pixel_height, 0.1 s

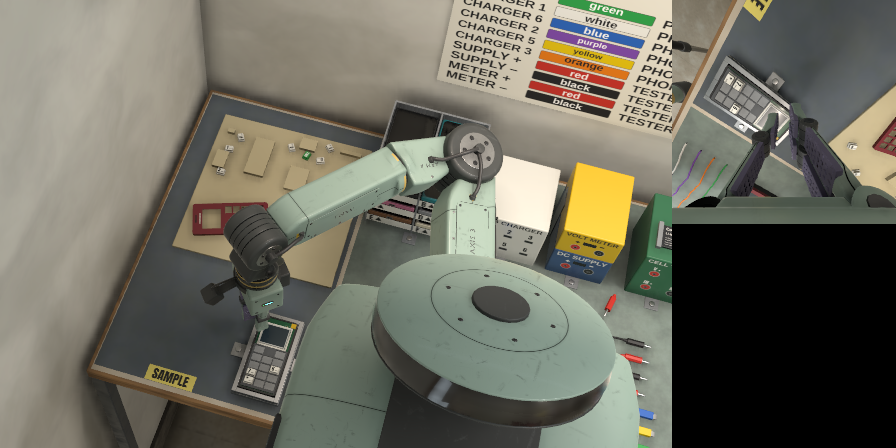R -44 1453 688, 0 100 -1, -39 1 92, 13. Base. Camera 1525, 5 86 51, 100 -5 0

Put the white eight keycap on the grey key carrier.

R262296071501456500500 B500500500
